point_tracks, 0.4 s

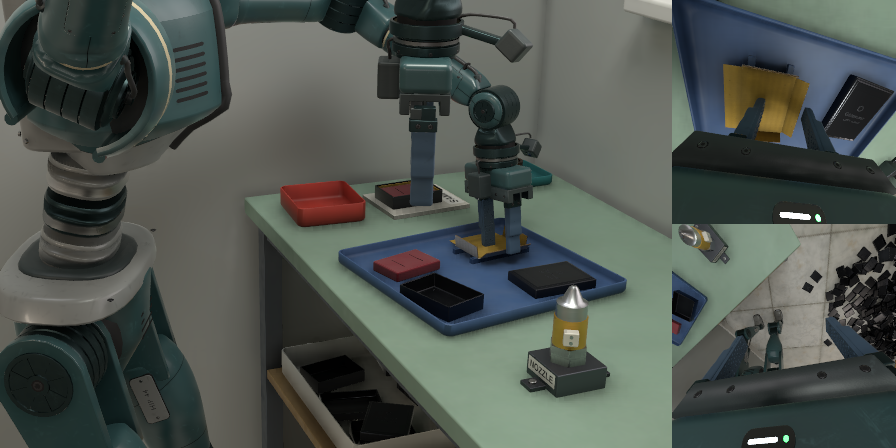R 84 -50 1103, -1 94 35, -7 35 -93, 110. L 254 27 1726, 8 97 24, 48 17 -86, 52. Base. Camera 1514, 1 -94 -35
0: (424.7, 51.3, 1.061)
1: (420.0, 152.4, 1.164)
2: (420.6, 193.5, 1.043)
10: (496.0, 164.4, 1.697)
11: (514.0, 245.1, 1.695)
12: (485.5, 236.5, 1.757)
base: (0.000, 0.000, 0.000)

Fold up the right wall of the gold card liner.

0: (425.8, 50.9, 1.062)
1: (420.9, 152.0, 1.165)
2: (421.6, 192.9, 1.043)
10: (481.6, 145.7, 1.720)
11: (498.2, 226.4, 1.719)
12: (467.6, 215.6, 1.787)
